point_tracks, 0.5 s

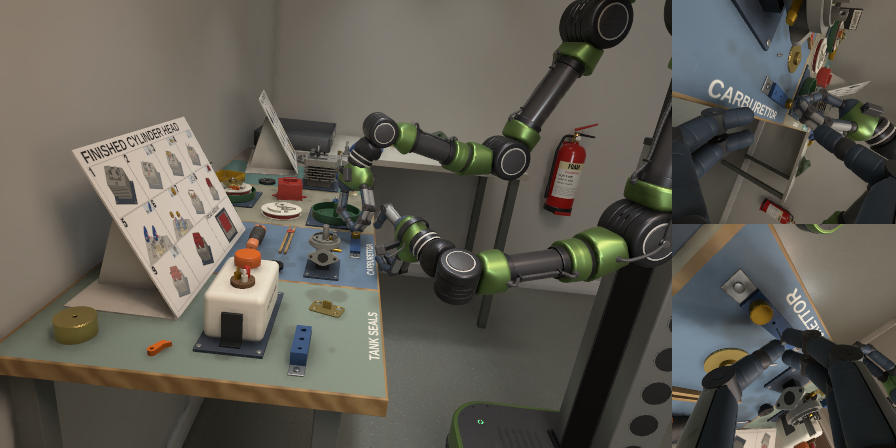R 48 3 1108, 1 99 -11, 84 -7 -54, 0, tips 0 -8 145, 12 7 147, -12 4 146. L 92 38 985, -46 8 89, -18 -98 -1, 53, tips 0 36 133, 12 -34 134, -12 -34 134. Base. Camera 426, 9 -94 -34
0: (354.2, 175.2, 1.121)
1: (351.3, 224.5, 1.114)
2: (358.4, 224.0, 1.103)
3: (0.000, -0.008, 0.145)
4: (0.012, 0.007, 0.147)
5: (-0.012, 0.004, 0.146)
10: (411.9, 237.9, 0.879)
11: (374.9, 223.8, 0.985)
12: (381.0, 257.3, 0.986)
13: (0.000, 0.036, 0.133)
14: (0.012, -0.034, 0.134)
15: (-0.012, -0.034, 0.134)
base: (0.000, 0.000, 0.000)

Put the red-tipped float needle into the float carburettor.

0: (353.4, 179.8, 1.124)
1: (350.5, 229.0, 1.116)
2: (357.6, 228.5, 1.105)
3: (0.000, -0.006, 0.145)
4: (0.012, 0.004, 0.146)
5: (-0.012, 0.004, 0.145)
10: (411.9, 238.0, 0.879)
11: (374.9, 223.9, 0.985)
12: (381.0, 257.4, 0.986)
13: (0.000, 0.035, 0.133)
14: (0.012, -0.035, 0.134)
